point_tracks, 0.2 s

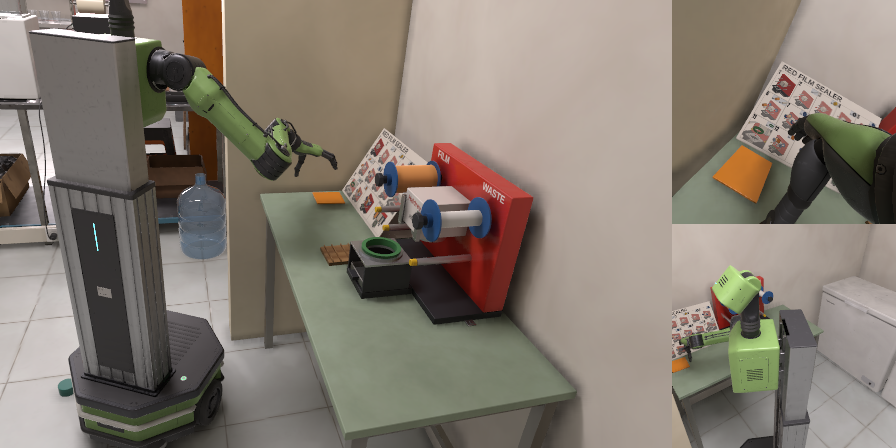R -76 -196 1806, 14 79 60, 95 -27 14, 96, tips 15 -23 117, 21 117 117, 4 117 119, -13 118 115. Base. Camera 775, 8 -89 -44
0: (308.8, 140.3, 1.734)
1: (299.1, 173.4, 1.798)
2: (329.4, 165.4, 1.814)
3: (0.015, -0.023, 0.117)
4: (0.021, 0.117, 0.117)
5: (0.004, 0.117, 0.119)
6: (-0.013, 0.118, 0.115)
base: (0.000, 0.000, 0.000)

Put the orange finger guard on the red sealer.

0: (313.1, 145.4, 1.746)
1: (302.9, 178.8, 1.805)
2: (333.3, 171.4, 1.821)
